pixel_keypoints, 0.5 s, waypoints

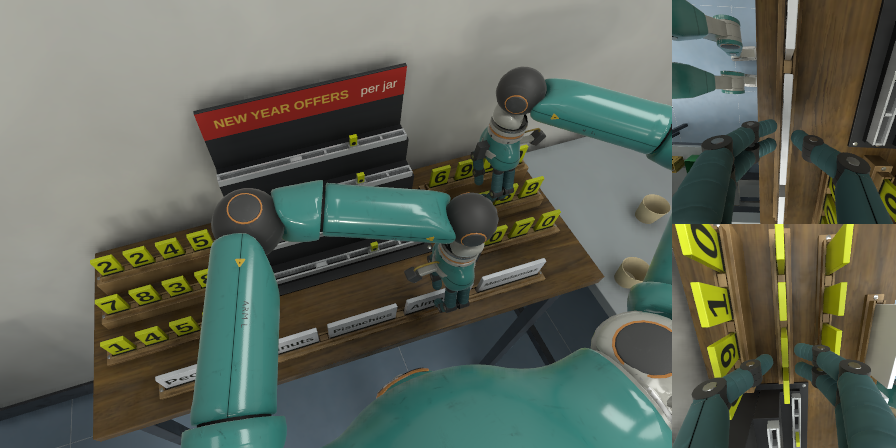R 297 -75 866, 4 56 83, 30 78 -55, 23, tips 0 -21 145, 12 19 147, -12 19 147. L 191 123 787, 3 55 83, -29 -79 54, 15, tips 0 17 145, 12 -16 147, -12 -16 147. Base. Camera 803, -4 -55 -83

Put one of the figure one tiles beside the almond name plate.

R662379500t500500501i500500500m500500500 L615555512601595505605609515t500497500i500510500m500510500 B501500500
